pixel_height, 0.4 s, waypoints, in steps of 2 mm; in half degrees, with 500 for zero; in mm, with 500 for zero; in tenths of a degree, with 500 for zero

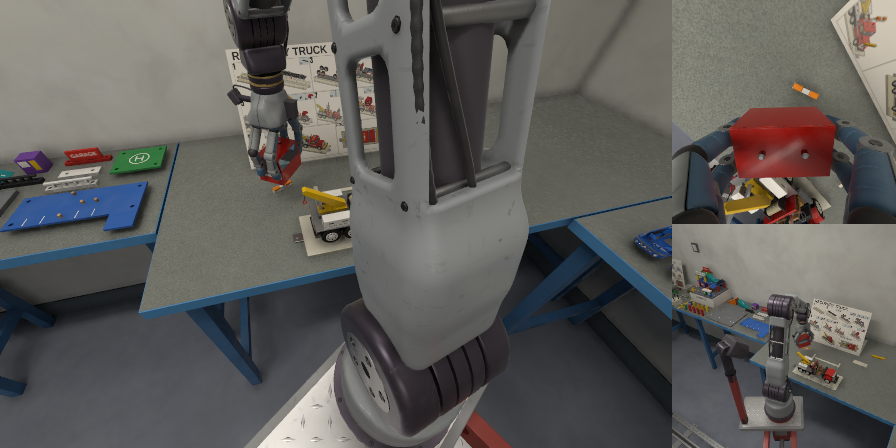R -122 341 509, 0 100 1, 36 -1 93, 79, tips 18 -48 147, 18 47 147, -18 47 146, -18 -48 146. Base. Camera 1271, 0 73 68, 100 0 0

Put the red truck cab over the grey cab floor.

R354154486500446499485t500537492i500447483m500446483r500555483 B500500500
